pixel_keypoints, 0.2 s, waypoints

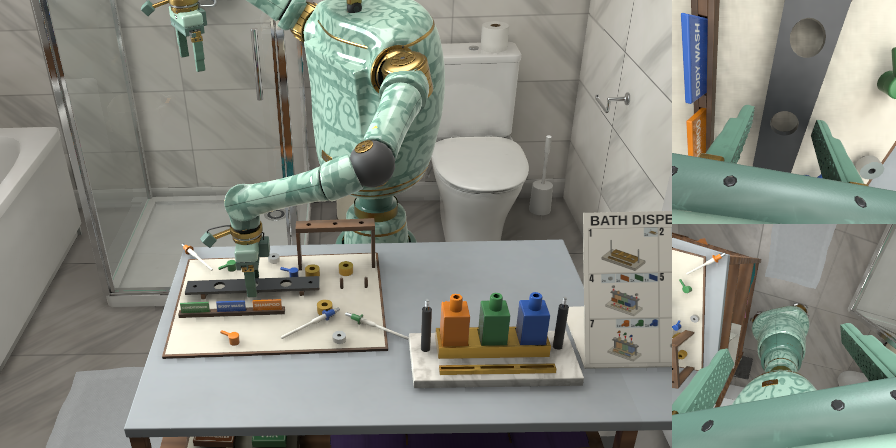R -348 -400 1830, 4 85 53, -47 -45 76, 110. L -186 131 1697, 4 85 53, -2 -53 85, 60. Base. Camera 1032, -3 -85 -53

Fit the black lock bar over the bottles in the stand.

R349179500 L411520501 B500500500
